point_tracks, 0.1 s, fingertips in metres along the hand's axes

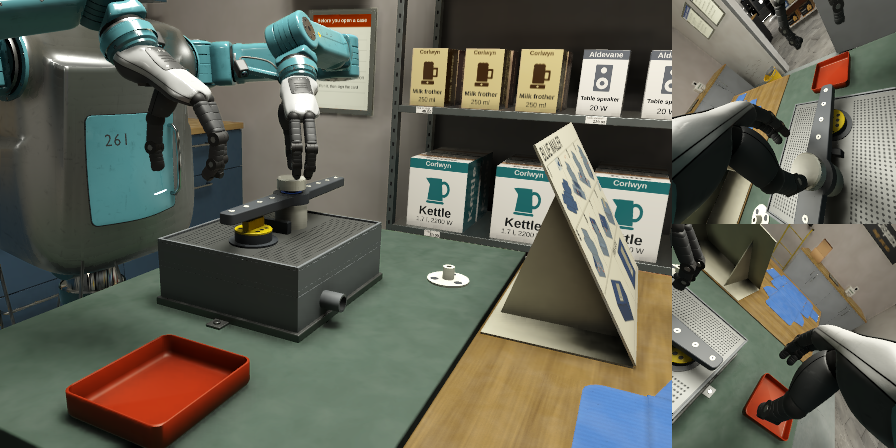R -182 -72 681, -2 96 26, 89 14 -44, 71, tips 15 4 124, 23 90 126, 6 90 125. L -61 -90 880, -2 96 26, -29 -26 92, 59, tips 14 -10 124, 24 -84 125, 6 -84 126. Base. Camera 348, 3 -96 -26
0: (178.9, 58.9, 0.649)
1: (155.5, 159.4, 0.701)
2: (213.5, 166.7, 0.661)
3 thumb: (0.015, 0.004, 0.124)
4 index: (0.023, 0.090, 0.126)
5 middle: (0.006, 0.090, 0.125)
10: (295.9, 85.3, 0.849)
11: (290.0, 160.9, 0.917)
12: (301.6, 169.1, 0.844)
13 thumb: (0.014, -0.010, 0.124)
14 index: (0.024, -0.084, 0.125)
15 middle: (0.006, -0.084, 0.126)
base: (0.000, 0.000, 0.000)

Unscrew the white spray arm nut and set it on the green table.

0: (179.0, 59.0, 0.649)
1: (155.4, 159.4, 0.701)
2: (213.7, 166.8, 0.661)
10: (291.5, 90.3, 0.866)
11: (285.8, 163.9, 0.935)
12: (297.0, 172.5, 0.861)
13 thumb: (0.015, -0.009, 0.124)
